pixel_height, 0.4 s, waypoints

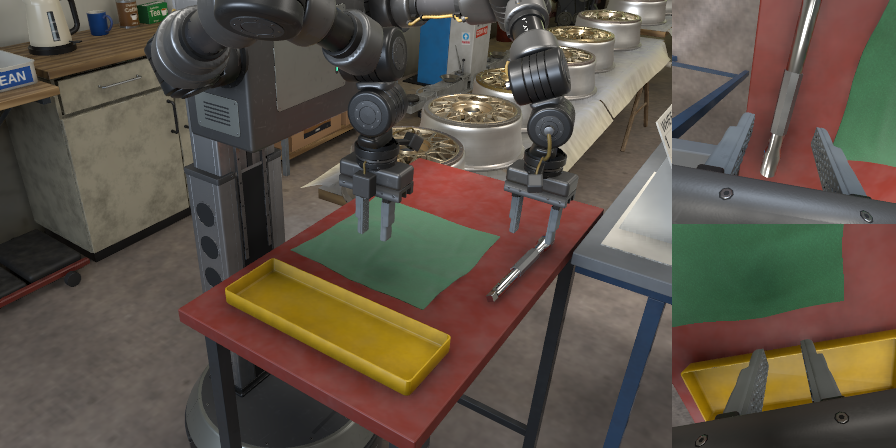R 60 511 879, 0 100 0, 82 0 -57, 33. L 351 565 961, 0 100 0, -78 0 63, 56. Base. Camera 642, 0 50 87, 100 1 0

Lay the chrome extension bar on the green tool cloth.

R373228131 L521264014500502499500
